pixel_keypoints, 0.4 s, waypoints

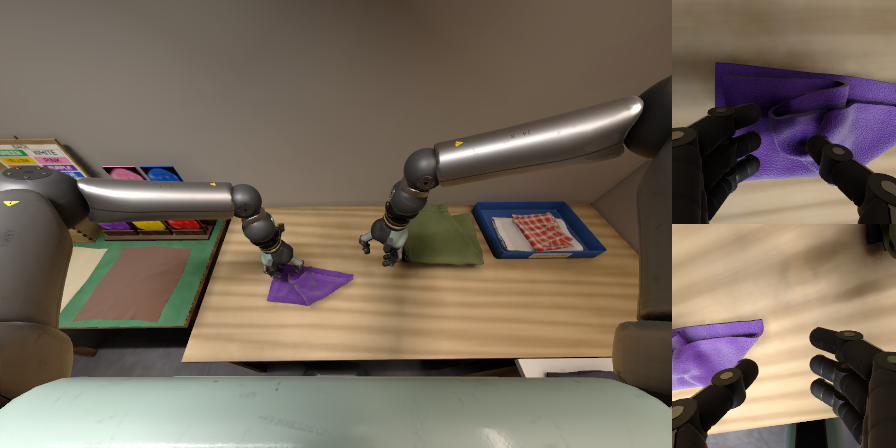R 121 85 655, -13 61 78, 96 28 -6, 40, tips 0 -29 145, 23 28 147, 0 28 147, -23 28 147. L -154 147 724, 13 61 78, 99 -1 -16, 35, tips 0 27 145, 23 -27 147, 0 -26 146, -23 -26 146. Base. Head 0 52. Camera 1490, 0 -61 -79

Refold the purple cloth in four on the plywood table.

R553505500531538500549545500t500500500i500500500m500501500r500500500 L442549535463576529445575531t500500500i500500500m500500501r500500500 B500500500
